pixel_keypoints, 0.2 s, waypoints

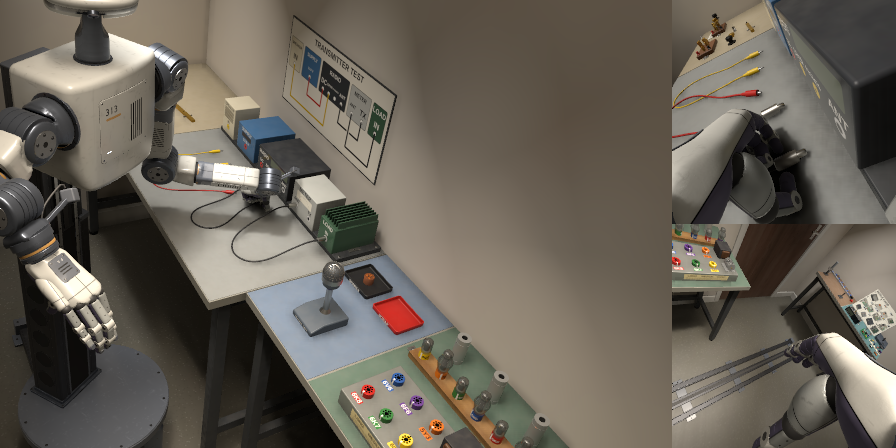R -417 161 1093, -17 80 58, 90 37 -24, 96, tips 15 -12 123, 21 106 124, 4 106 125, -13 107 122, -28 104 102. L -247 -64 2205, 0 68 74, 57 61 -55, 14, tips 17 -27 105, 17 -68 107, 6 -44 74, -10 -40 66, -22 -39 59. Base. Camera 1270, 17 -80 -58

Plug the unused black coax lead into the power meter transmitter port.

R242562500 L422431501426474502422467500t500497501i500505500m500500499r500500500l501500499 B500500500
